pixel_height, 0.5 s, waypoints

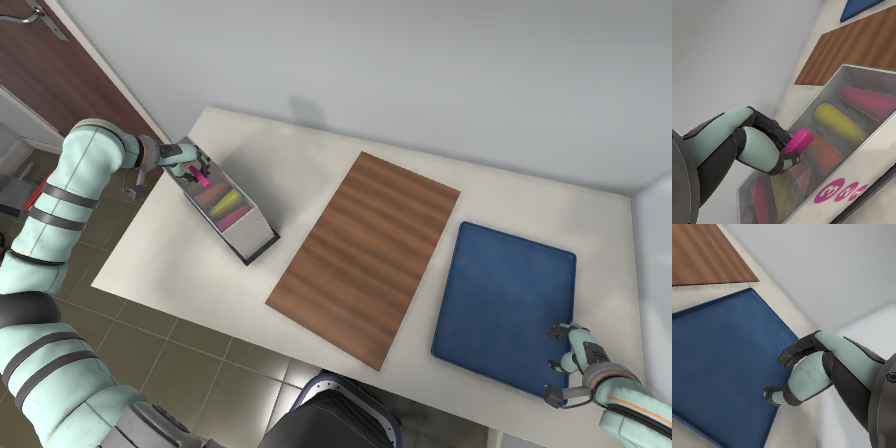R 371 626 31, 0 100 0, 36 0 93, 38, tips 13 14 105, 18 64 105, 3 65 106. L -331 560 387, -1 100 4, -76 1 -65, 8, tips 13 -27 104, 18 -48 105, 4 -48 104. Base. Camera 760, -4 91 42, 100 5 0

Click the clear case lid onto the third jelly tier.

R553347134500500500501t500500500i500500500m500500500 L199175196499500500492t503478492i499513494m500507497 B500500500
